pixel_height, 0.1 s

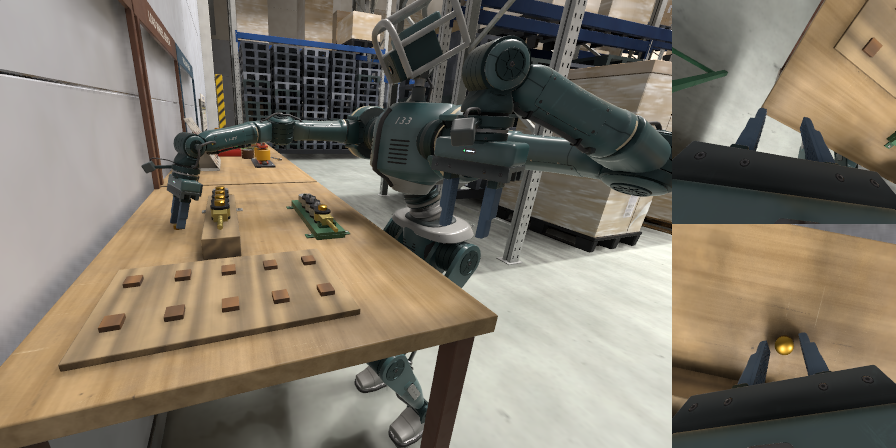R -419 288 784, -19 97 -18, -69 0 73, 42. L 197 143 430, 0 100 1, -62 -1 78, 48. Base. Camera 307, 1 33 94, 100 -4 0

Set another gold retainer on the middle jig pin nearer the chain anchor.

R177221018 L463222164 B500500500
